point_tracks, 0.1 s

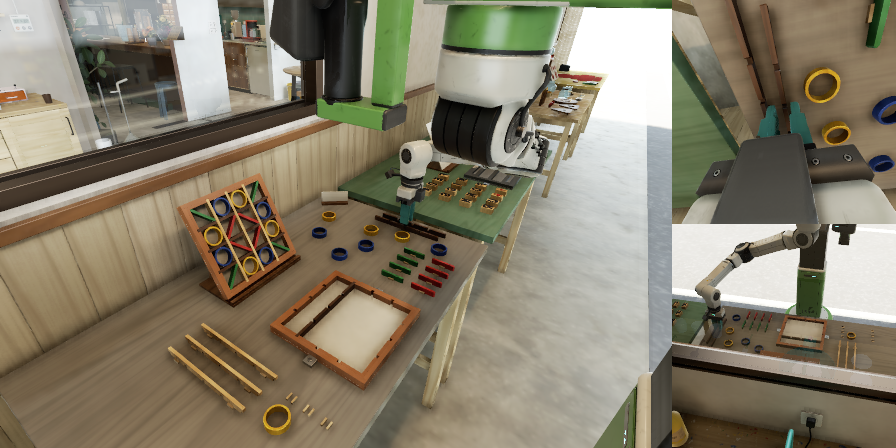R 235 -19 1230, -2 86 51, -58 40 -71, 20. Base. Camera 650, 2 -86 -51
0: (409.7, 184.5, 1.169)
1: (408.0, 215.1, 1.244)
2: (402.6, 219.8, 1.216)
base: (0.000, 0.000, 0.000)

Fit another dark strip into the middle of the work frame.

0: (409.6, 185.2, 1.170)
1: (407.9, 215.6, 1.245)
2: (402.5, 220.3, 1.217)
